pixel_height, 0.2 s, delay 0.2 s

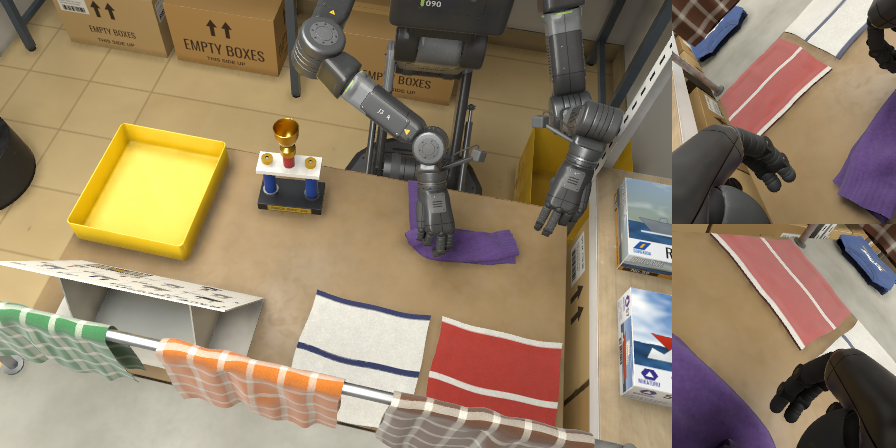R 232 1121 676, 0 100 -4, 15 -4 -99, 30, tips 15 25 125, 24 69 125, 6 70 125, -10 41 65, -21 39 59. L 453 1046 690, 0 100 0, 41 0 91, 44, tips 15 -17 125, 24 -76 125, 6 -76 125, -10 -40 66, -21 -39 59. Base. Camera 1173, 1 84 54, 100 -1 0

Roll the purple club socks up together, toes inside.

R433214069491510500501t500499500i500500500m500501500r500500500l500500500 L545216127500500500501t500500500i500500500m500500500r500500500l500500500 B500500500
